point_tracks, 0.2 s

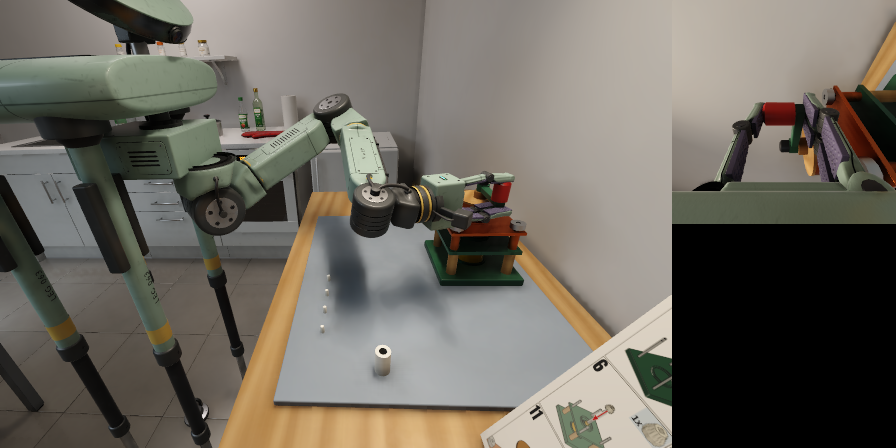R 296 -54 555, 97 -13 22, 2 89 46, 47. Base. Camera 429, -4 -89 -45
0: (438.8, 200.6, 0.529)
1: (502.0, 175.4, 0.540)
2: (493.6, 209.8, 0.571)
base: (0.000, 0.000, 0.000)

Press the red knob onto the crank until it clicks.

0: (438.2, 201.4, 0.531)
1: (500.3, 177.5, 0.544)
2: (493.1, 208.2, 0.571)
